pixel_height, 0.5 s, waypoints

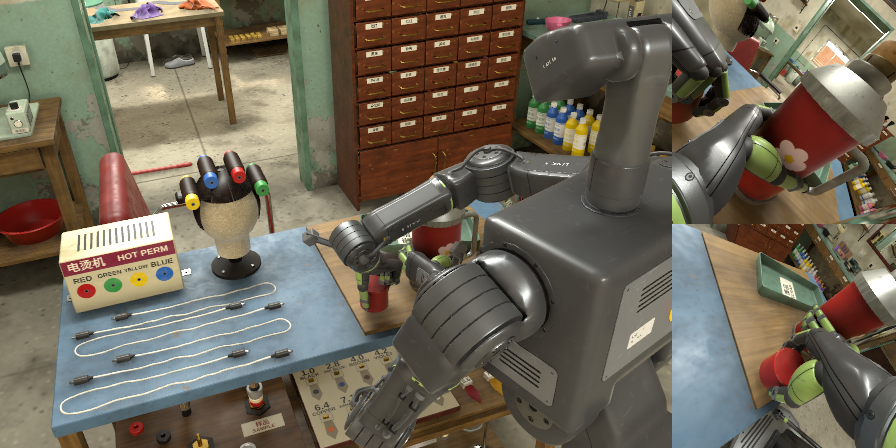R 40 793 1001, 1 100 0, 50 -1 87, 51, tips 15 14 124, 24 80 125, 5 79 125, -10 43 55, -22 42 51. L 179 760 1102, 43 21 88, 90 2 -44, 96, tips 19 12 123, 22 -107 123, 5 -103 125, -13 -103 122, -29 -98 106. Base. Camera 859, -3 53 85, 100 5 0

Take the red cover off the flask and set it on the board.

R373305034500500501485t505549482i498473494m500474491r500500500l500500500 L435250098499500498492t502446500i499530505m499517500r499508501l499499500 B500500500
